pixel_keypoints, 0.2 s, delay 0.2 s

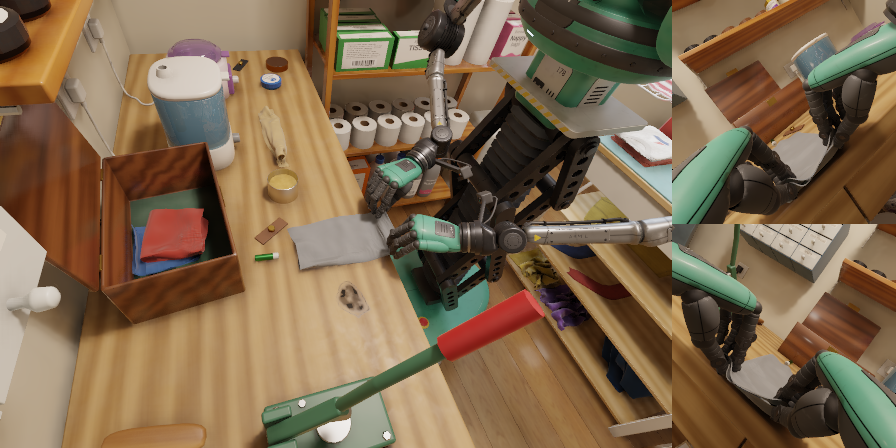R 101 -28 785, -47 80 37, -61 1 -79, 0, tips 15 40 125, 21 52 126, 4 49 125, -13 47 121, -28 49 110. L 129 38 735, -61 38 69, 78 45 44, 0, tips 14 -37 126, 20 -51 126, 5 -50 126, -12 -47 122, -27 -49 110. Base. Camera 614, 10 -62 -78

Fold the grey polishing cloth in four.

R566400467542471476538470477t503531485i498481491m501492496r500501501 L600480460560519471552513472t504467485i499519492m500508496l500499500 B500500500
